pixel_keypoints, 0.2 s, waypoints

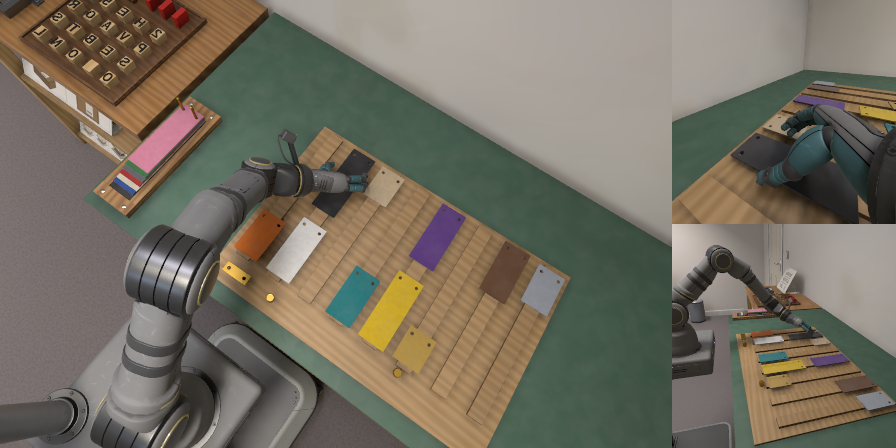R 24 -112 905, 37 -33 87, 89 41 -22, 65, tips 12 1 105, 18 78 105, 4 78 105. Base. Camera 1702, 4 -34 -94

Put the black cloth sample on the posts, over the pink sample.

R488446521492415519528438518t500500500i500500500m500500501 B500501500
